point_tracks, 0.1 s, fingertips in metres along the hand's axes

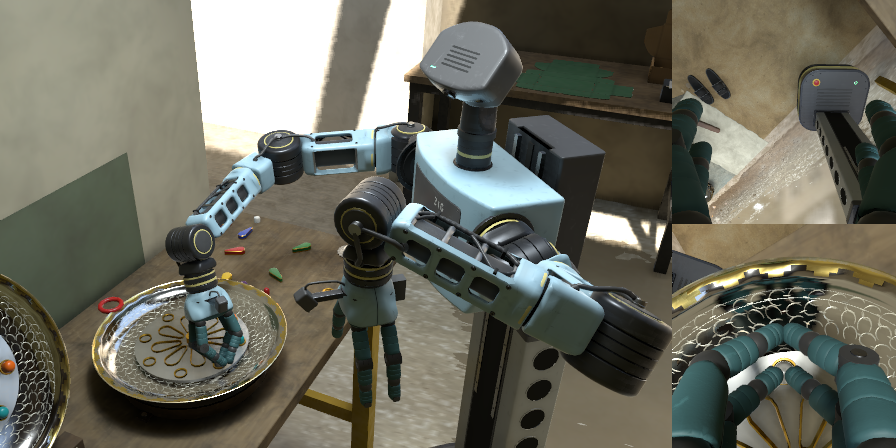R -214 247 1216, 23 96 15, -82 27 -50, 0, tips 19 -6 131, 19 6 131, -19 8 130, -19 -8 130. L 37 177 859, -1 86 50, -27 -49 83, 112, tips 19 66 131, 19 -66 131, -19 -66 131, -19 66 131. Base. Camera 919, 1 -87 -50
0: (203.7, 294.6, 1.198)
1: (225.3, 353.3, 1.221)
2: (215.6, 357.4, 1.211)
3 thumb: (0.019, -0.006, 0.131)
4 index: (0.019, 0.006, 0.131)
5 middle: (-0.019, 0.008, 0.130)
6 ring: (-0.019, -0.008, 0.130)
10: (366.3, 283.0, 0.799)
11: (348.9, 326.4, 0.914)
12: (379.5, 392.4, 0.805)
13 thumb: (0.019, 0.066, 0.131)
14 index: (0.019, -0.066, 0.131)
15 middle: (-0.019, -0.066, 0.131)
16 ring: (-0.019, 0.066, 0.131)
base: (0.000, 0.000, 0.000)

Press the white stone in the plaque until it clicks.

0: (203.0, 295.3, 1.199)
1: (225.2, 353.8, 1.221)
2: (215.5, 357.9, 1.211)
3 thumb: (0.019, -0.003, 0.129)
4 index: (0.019, 0.001, 0.129)
5 middle: (-0.019, 0.003, 0.130)
6 ring: (-0.019, -0.003, 0.129)
10: (364.7, 283.4, 0.799)
11: (347.6, 326.9, 0.914)
12: (378.0, 392.8, 0.804)
